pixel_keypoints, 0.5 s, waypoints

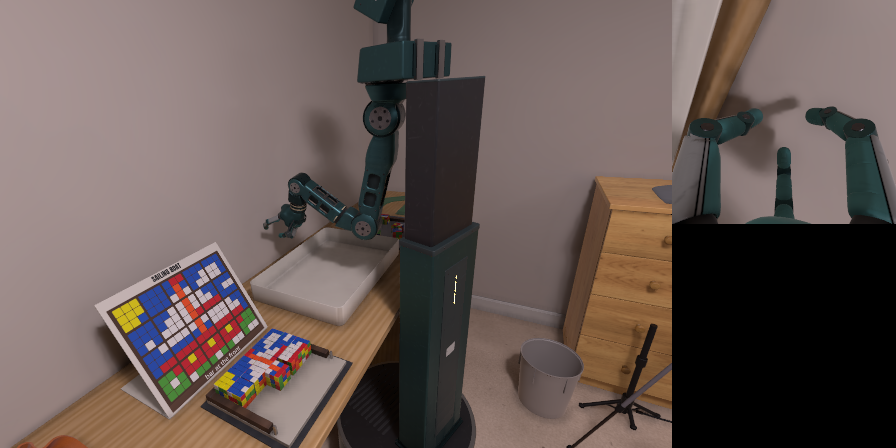R -234 11 1300, -66 39 64, -58 -81 -11, 58, tips 0 -37 153, 33 19 153, -32 18 152. Base. Camera 1443, -7 -92 -38

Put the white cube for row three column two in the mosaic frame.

R476468561474492577457482568t500500500i500500500m500500500 B500500500
